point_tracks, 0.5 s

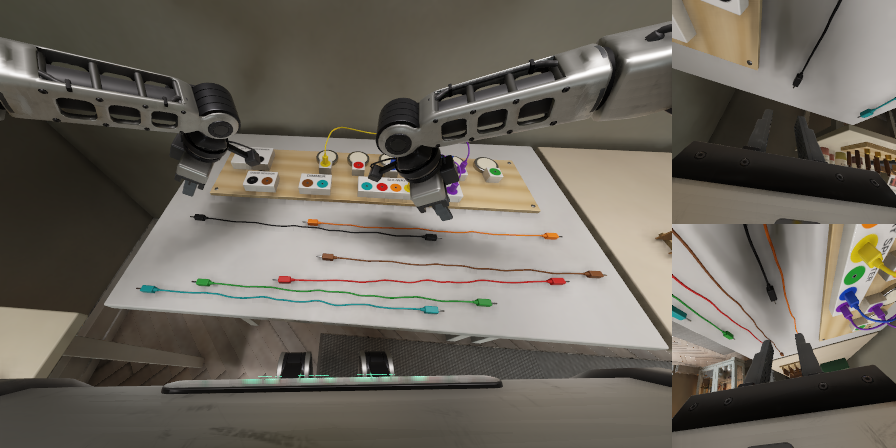R 217 -35 449, 61 48 63, 13 -85 52, 32. L -312 -89 487, -61 40 69, -2 86 -51, 32. Base. Head -1 55. Camera 466, 0 -57 -82
0: (421.2, 167.5, 0.373)
1: (444.9, 216.3, 0.435)
2: (441.8, 195.5, 0.462)
10: (202.7, 147.5, 0.405)
11: (187.2, 191.6, 0.474)
12: (195.4, 173.3, 0.500)
base: (0.000, 0.000, 0.000)
head: (-0.014, 0.961)

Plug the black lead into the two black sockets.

0: (407.3, 202.1, 0.431)
1: (438.1, 238.7, 0.483)
2: (433.5, 219.4, 0.512)
10: (211.3, 183.5, 0.460)
11: (187.8, 215.2, 0.519)
12: (197.8, 198.3, 0.549)
